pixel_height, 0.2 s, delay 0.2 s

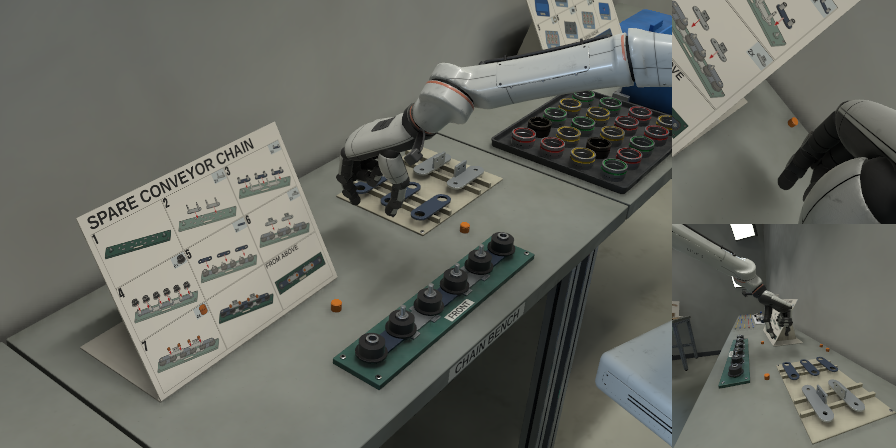R 93 860 1424, 7 99 15, -88 -1 47, 30, tips 22 31 176, 22 103 178, 9 62 105, -14 57 94, -30 55 84. Base. Camera 968, 2 54 84, 100 -3 0

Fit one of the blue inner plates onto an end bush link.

R371179096501509500501t500500500i499500500m500500500r500500499l500500500
